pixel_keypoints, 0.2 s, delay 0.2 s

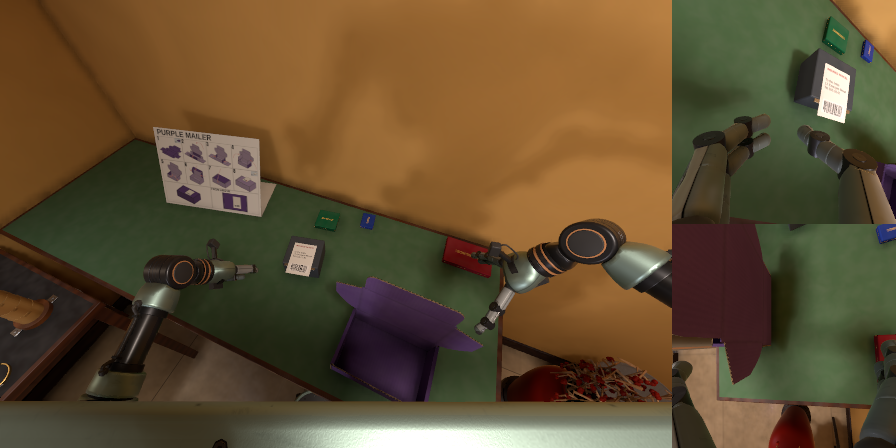R 319 154 589, -42 54 73, 38 -62 68, 126, tips 0 -100 127, 12 100 130, -12 99 131. L -258 138 741, 34 17 92, 93 -21 -31, 29, tips 0 23 145, 12 -23 146, -12 -22 146. Base. Head 0 53. Camera 816, 0 -60 -80

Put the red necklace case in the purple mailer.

R685562531633629539642560526t500500500i500500500m500501499 L378570497417568499405571496t500499500i500500500m500500500
